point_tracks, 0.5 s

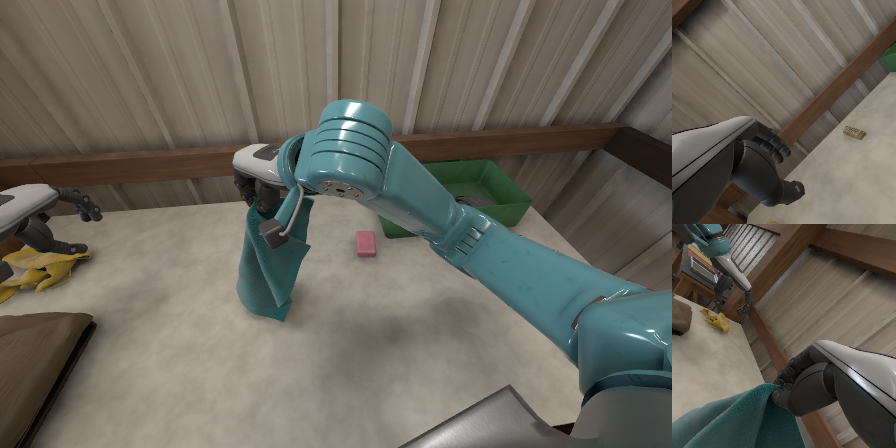R -120 -32 407, -25 48 84, -70 -69 18, 0, tips 15 42 123, 22 57 125, 4 57 124. L -410 12 423, -2 39 92, 3 92 -39, 39, tips 15 -20 124, 21 -74 125, 4 -74 125. Base. Head -22 45. Camera 574, 0 -71 -71
0: (258.3, 146.8, 0.306)
1: (262.5, 206.7, 0.405)
2: (254.2, 198.1, 0.408)
3: (0.015, 0.042, 0.123)
4: (0.022, 0.057, 0.125)
5: (0.004, 0.057, 0.124)
10: (-3.6, 193.4, 0.312)
11: (76.8, 247.7, 0.411)
12: (89.4, 213.6, 0.434)
13: (0.015, -0.020, 0.124)
14: (0.021, -0.074, 0.125)
15: (0.004, -0.074, 0.125)
base: (0.000, 0.000, 0.000)
head: (-0.384, 0.784)

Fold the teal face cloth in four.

0: (232.1, 108.9, 0.264)
1: (246.3, 177.4, 0.371)
2: (240.9, 166.0, 0.375)
3: (0.017, 0.056, 0.117)
4: (0.020, 0.044, 0.120)
5: (0.005, 0.052, 0.122)
10: (-3.8, 193.4, 0.312)
11: (76.7, 247.6, 0.411)
12: (89.3, 213.7, 0.434)
13: (0.015, -0.020, 0.125)
head: (-0.385, 0.783)
